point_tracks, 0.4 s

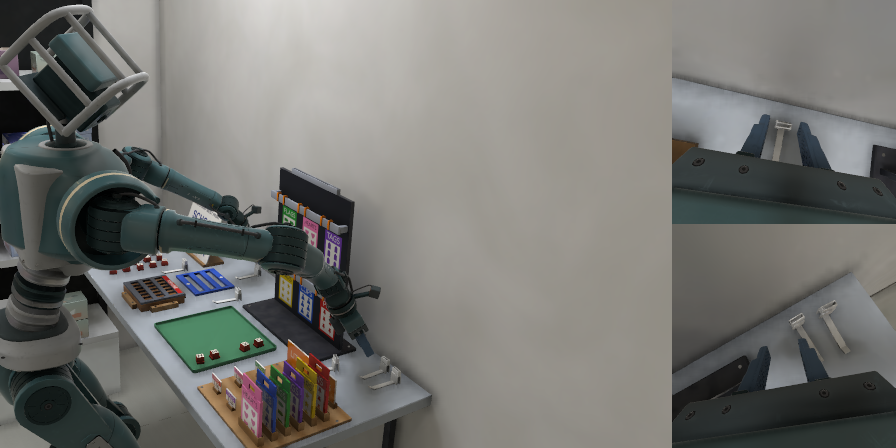R 71 300 1603, 41 80 44, 30 33 -89, 40. L -252 108 2071, 34 74 58, 58 31 -75, 40. Base. Camera 866, 7 -94 -34
0: (344.0, 309.0, 1.550)
1: (359.8, 339.1, 1.629)
2: (368.3, 351.3, 1.576)
10: (239.6, 229.0, 2.002)
11: (260.2, 260.3, 2.049)
12: (251.0, 253.6, 2.093)
base: (0.000, 0.000, 0.000)

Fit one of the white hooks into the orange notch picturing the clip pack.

0: (343.4, 309.0, 1.550)
1: (359.3, 339.0, 1.629)
2: (367.7, 351.3, 1.576)
10: (239.7, 230.2, 2.003)
11: (260.4, 261.5, 2.050)
12: (251.2, 254.8, 2.094)
